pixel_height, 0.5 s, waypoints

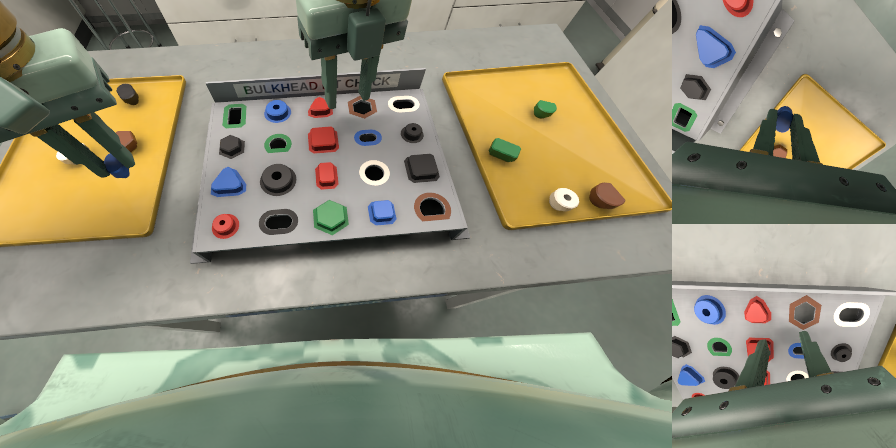R 17 262 318, -1 100 0, 94 1 35, 40. L -267 255 197, -1 100 -1, -87 -2 -50, 19. Base. Head -2 66. Camera 358, 0 91 41, 100 0 0

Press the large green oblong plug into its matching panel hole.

R450102096501460499500 L260129102501432500481 B500500500
